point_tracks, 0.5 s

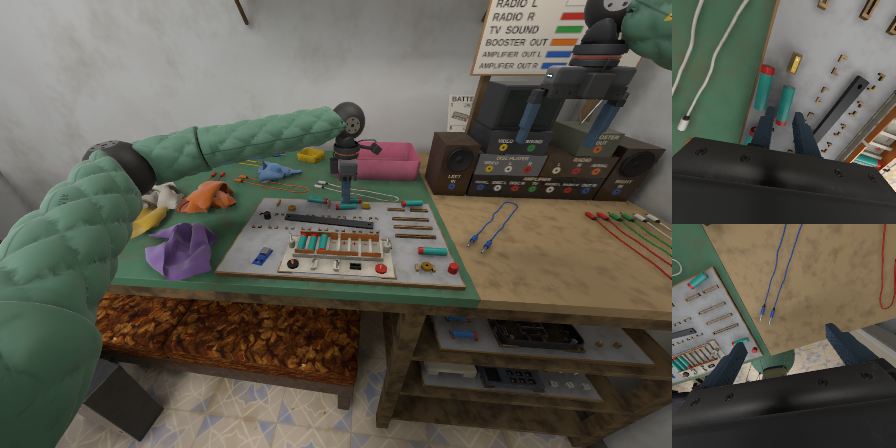R 436 -170 490, 0 82 57, 98 12 -17, 110. L 29 -83 731, 0 82 58, 6 57 -82, 26. Base. Camera 1231, 0 -82 -57
0: (590.1, 65.9, 0.422)
1: (518.4, 135.6, 0.502)
2: (592.4, 139.3, 0.479)
10: (345.6, 155.3, 0.662)
11: (345.5, 198.7, 0.712)
12: (344.0, 191.2, 0.750)
base: (0.000, 0.000, 0.000)

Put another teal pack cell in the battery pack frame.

0: (590.6, 65.6, 0.421)
1: (518.6, 135.5, 0.501)
2: (592.8, 139.2, 0.479)
10: (345.5, 157.0, 0.664)
11: (345.4, 200.1, 0.714)
12: (343.9, 192.5, 0.752)
